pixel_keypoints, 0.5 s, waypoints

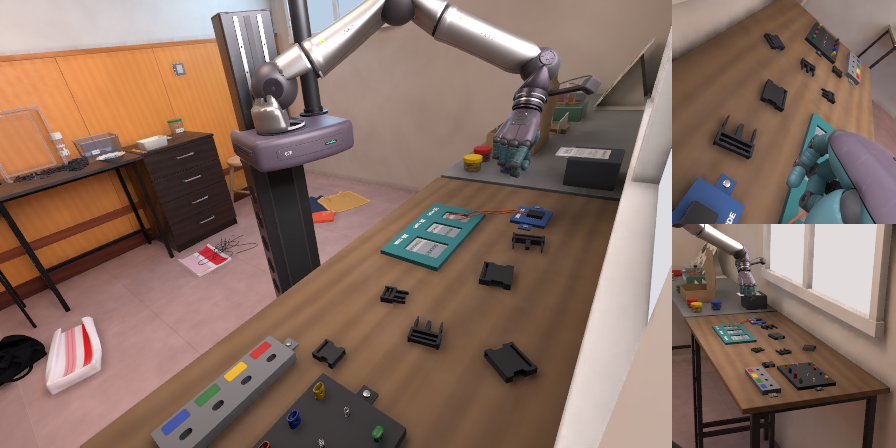R 404 -108 743, 12 88 46, -65 42 -64, 20, tips 17 23 107, 17 71 108, 6 44 74, -9 40 66, -21 39 59. Base. Camera 404, -13 -88 -46

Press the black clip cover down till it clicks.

done
